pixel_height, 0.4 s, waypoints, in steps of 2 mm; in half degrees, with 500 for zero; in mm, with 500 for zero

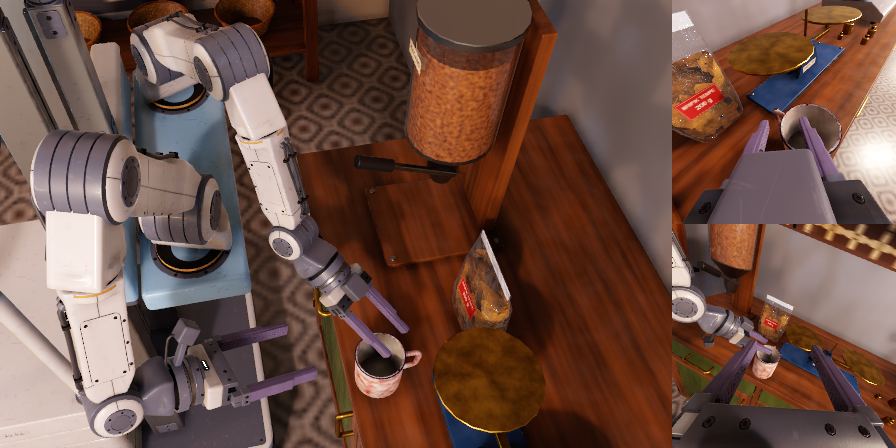R -55 857 406, 87 28 41, 48 -24 -84, 80. L 101 1027 510, 68 55 -49, -58 0 -81, 44. Camera 1938, 0 81 59, 100 -1 0

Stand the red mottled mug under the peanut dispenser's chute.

R292350540 L393341450500500500500
